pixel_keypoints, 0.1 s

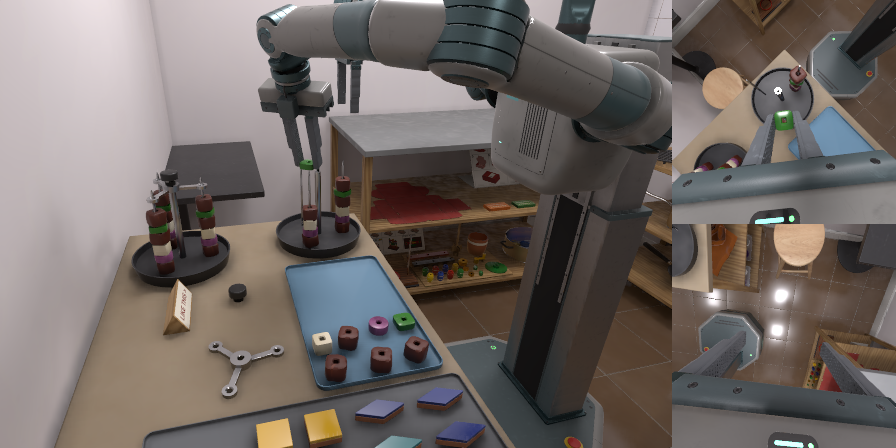R 35 -357 1310, 0 90 44, -25 -43 87, 128. L -57 -131 903, 11 72 69, 93 17 -33, 30. Base. Camera 496, 1 -90 -44

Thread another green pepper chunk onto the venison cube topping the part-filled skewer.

R511257500 L461338508481417509462412506 B500500500
